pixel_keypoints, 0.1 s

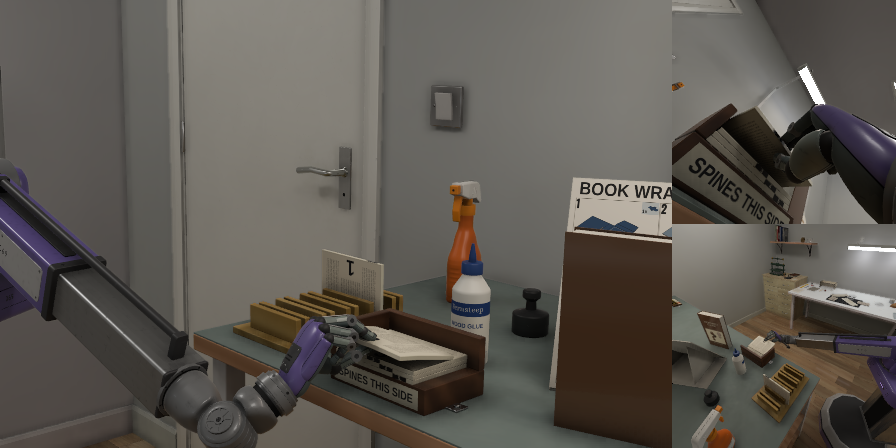R 41 166 1284, 92 1 39, 5 -99 -10, 1, tips 14 40 121, 22 57 121, 8 55 123, -8 29 64, -17 31 56. Base. Camera 487, 1 -98 -19

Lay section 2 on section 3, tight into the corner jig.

R448692505527695504528677505t501522489i499492497m497485492r500500499l501500500 B500500500
